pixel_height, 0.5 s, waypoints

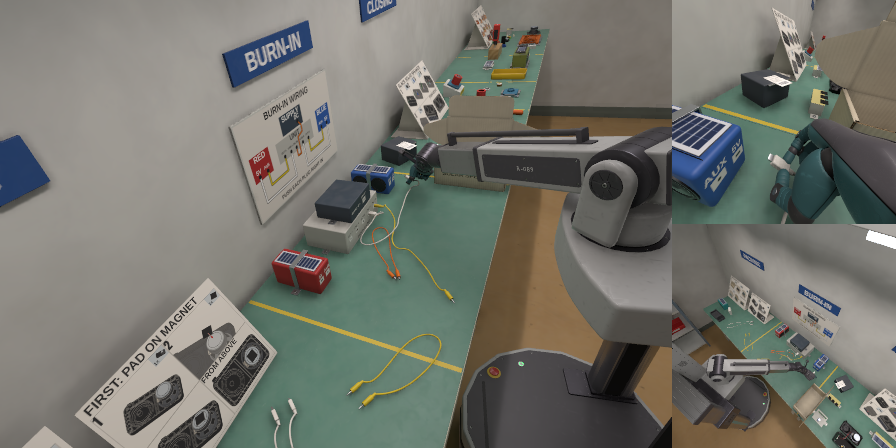R 180 745 1269, -44 87 21, 49 4 87, 0, tips 17 36 104, 19 58 104, 7 32 70, -8 29 64, -17 31 56. Base. Camera 785, -9 58 81, 99 15 0

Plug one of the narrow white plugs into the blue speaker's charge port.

R408181038499500497501t502515490i504483488m500500500r500500499l500500502 B500500500
